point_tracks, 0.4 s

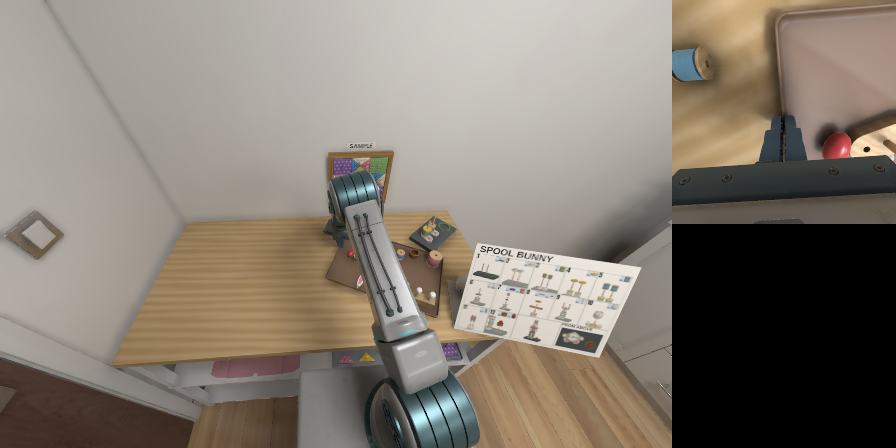R 20 86 1017, 3 66 75, 94 25 -25, 3. Base. Camera 1563, 0 -72 -70
0: (339.3, 224.7, 0.927)
1: (337.1, 242.4, 1.019)
2: (342.2, 243.9, 1.014)
base: (0.000, 0.000, 0.000)

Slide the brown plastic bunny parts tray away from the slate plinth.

0: (333.6, 228.7, 0.909)
1: (332.3, 246.5, 1.001)
2: (336.9, 247.3, 0.997)
base: (0.000, 0.000, -0.001)
